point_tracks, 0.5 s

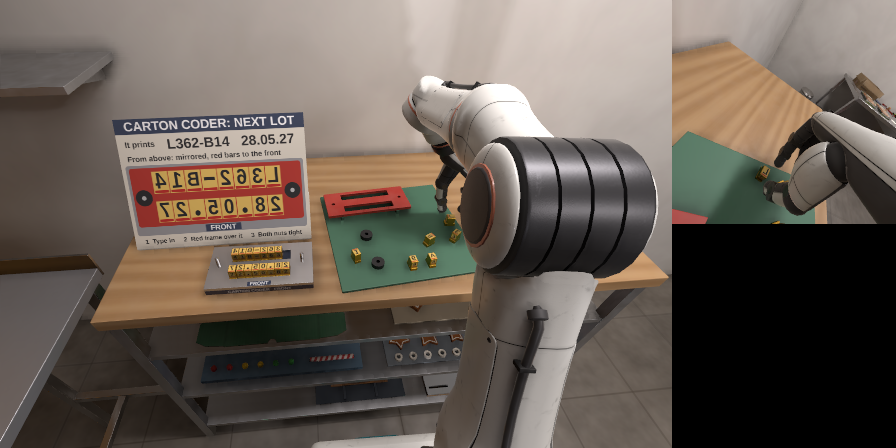R 296 -38 796, -4 74 68, 100 3 3, 17, tips 29 33 177, 30 81 178, 9 62 105, -14 57 94, -31 56 87. Base. Camera 593, 0 -73 -68
0: (473.3, 164.9, 0.715)
1: (449.4, 206.9, 0.795)
2: (464.6, 207.5, 0.796)
3: (0.029, 0.033, 0.177)
4: (0.030, 0.081, 0.178)
5: (0.009, 0.062, 0.105)
6: (-0.014, 0.057, 0.094)
7: (-0.031, 0.056, 0.087)
base: (0.000, 0.000, 0.000)

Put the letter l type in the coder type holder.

0: (476.4, 165.3, 0.716)
1: (452.5, 207.0, 0.797)
2: (468.0, 207.7, 0.797)
4: (0.029, 0.080, 0.178)
5: (0.009, 0.061, 0.106)
7: (-0.031, 0.055, 0.087)
